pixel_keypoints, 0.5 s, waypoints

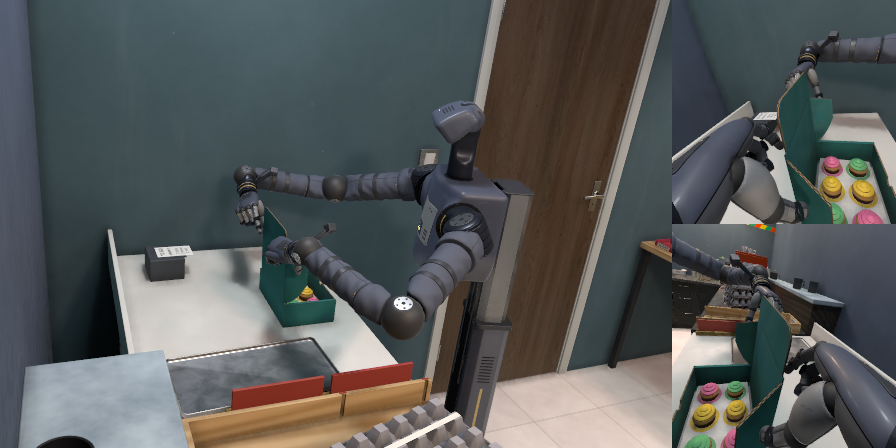R -228 18 1916, 37 93 -4, -12 1 -99, 48, tips 15 3 124, 15 90 126, 6 43 74, -10 40 66, -21 39 60. L -138 106 1714, -2 55 83, 73 58 -36, 48, tips 15 -3 125, 15 -90 125, 7 -44 74, -10 -40 66, -21 -39 60. Base. Camera 932, 10 -93 -36

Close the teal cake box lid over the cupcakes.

R416456495433509497427510492t500500501i500500500m500500500r500501500l500500500 L449518508461564506441540508i500500500m500500500r500500500l500500500 B500500500
